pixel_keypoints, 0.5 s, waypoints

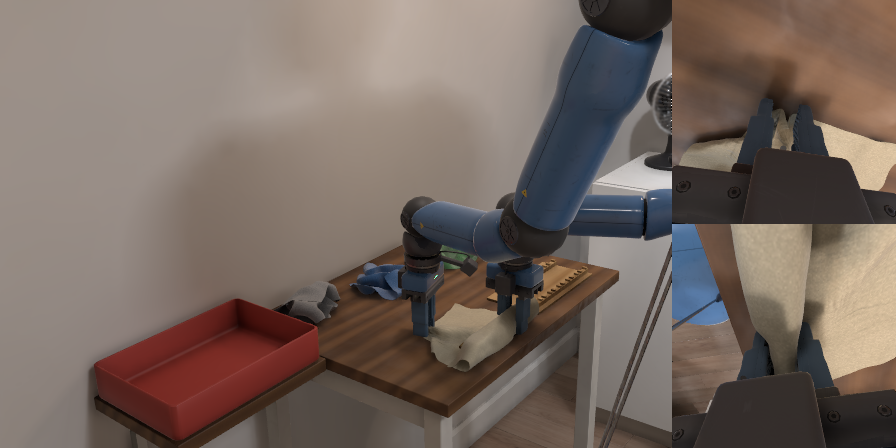R 337 190 1491, 5 94 33, -77 -18 62, 25. L 169 197 1506, 5 94 33, 47 -32 82, 22. Base. Camera 702, -5 -94 -33

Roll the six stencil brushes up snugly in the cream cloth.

R676560500684652501665644499 L585569497589650494583661499 B500500500
